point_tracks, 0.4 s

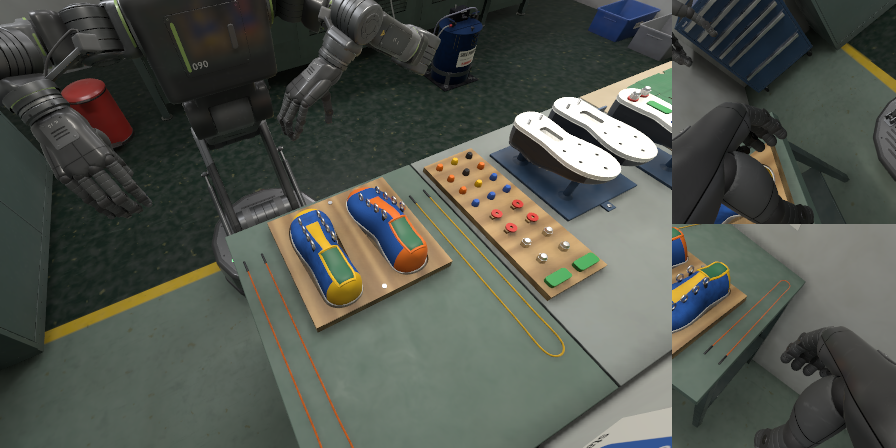R -335 -62 546, 18 51 84, 59 62 -51, 75, tips 15 2 124, 21 92 125, 4 92 125, -13 92 122, -27 93 108. L -59 -218 718, 3 62 79, 91 -35 24, 76, tips 15 -1 125, 21 -92 125, 4 -92 125, -13 -93 122, -27 -91 109. Base. Camera 604, -4 -60 -80
0: (70.1, 130.9, 0.446)
1: (124.5, 169.5, 0.570)
2: (140.6, 202.3, 0.522)
3: (0.015, 0.002, 0.124)
4: (0.021, 0.092, 0.125)
5: (0.004, 0.092, 0.125)
6: (-0.013, 0.092, 0.122)
7: (-0.027, 0.093, 0.108)
10: (301.9, 67.8, 0.623)
11: (328.0, 116.4, 0.729)
12: (287.2, 128.6, 0.706)
13: (0.015, -0.001, 0.125)
14: (0.021, -0.092, 0.125)
15: (0.004, -0.092, 0.125)
16: (-0.013, -0.093, 0.122)
17: (-0.027, -0.091, 0.109)
base: (0.000, 0.000, 0.000)

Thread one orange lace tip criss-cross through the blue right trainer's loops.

0: (70.6, 131.4, 0.445)
1: (124.7, 169.8, 0.570)
2: (141.0, 202.7, 0.522)
3: (0.015, 0.001, 0.125)
6: (-0.013, 0.093, 0.122)
7: (-0.027, 0.094, 0.107)
10: (302.2, 68.2, 0.623)
11: (327.8, 116.8, 0.729)
12: (288.0, 128.7, 0.706)
13: (0.015, 0.003, 0.125)
14: (0.019, -0.097, 0.126)
15: (0.004, -0.073, 0.119)
16: (-0.013, -0.082, 0.121)
17: (-0.028, -0.091, 0.109)
